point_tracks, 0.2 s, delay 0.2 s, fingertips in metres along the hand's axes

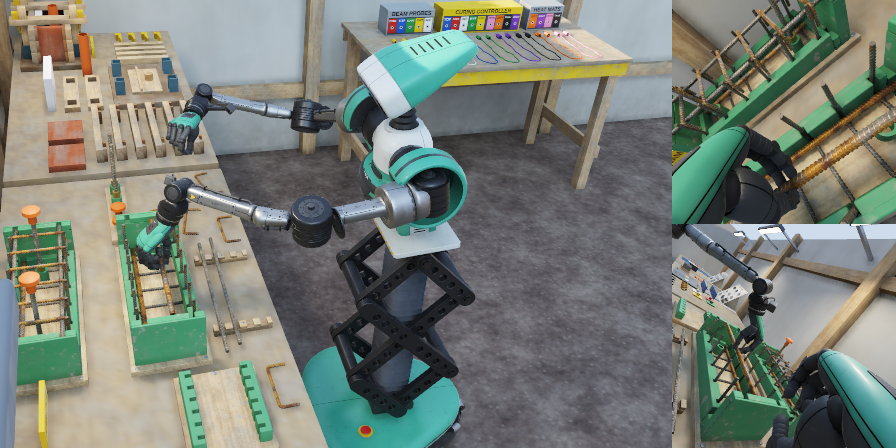R -439 -197 2135, -18 98 -2, -13 -4 -99, 9, tips 18 30 106, 18 64 108, 6 43 74, -10 40 66, -21 39 60. L -444 95 1877, 16 78 60, 94 -30 14, 8, tips 16 -36 124, 24 -59 125, 6 -59 125, -9 -40 63, -19 -36 58. Base. Camera 1284, 7 -83 -55
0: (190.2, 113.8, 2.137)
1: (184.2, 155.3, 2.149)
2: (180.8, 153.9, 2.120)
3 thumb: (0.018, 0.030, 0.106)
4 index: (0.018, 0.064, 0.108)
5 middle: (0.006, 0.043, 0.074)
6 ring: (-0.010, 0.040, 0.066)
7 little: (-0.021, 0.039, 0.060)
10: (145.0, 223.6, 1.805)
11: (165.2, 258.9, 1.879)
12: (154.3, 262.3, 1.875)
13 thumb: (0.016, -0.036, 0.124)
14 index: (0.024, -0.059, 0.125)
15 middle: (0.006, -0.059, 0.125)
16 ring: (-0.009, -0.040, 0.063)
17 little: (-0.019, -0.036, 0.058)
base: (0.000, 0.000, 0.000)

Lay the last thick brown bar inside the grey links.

0: (190.4, 113.7, 2.137)
1: (184.4, 155.2, 2.149)
2: (181.0, 153.9, 2.120)
4 index: (0.018, 0.064, 0.107)
10: (146.6, 239.1, 1.831)
11: (164.9, 273.8, 1.905)
12: (157.3, 276.3, 1.902)
13 thumb: (0.018, -0.062, 0.113)
14 index: (0.022, -0.048, 0.121)
15 middle: (0.005, -0.046, 0.119)
16 ring: (-0.010, -0.040, 0.063)
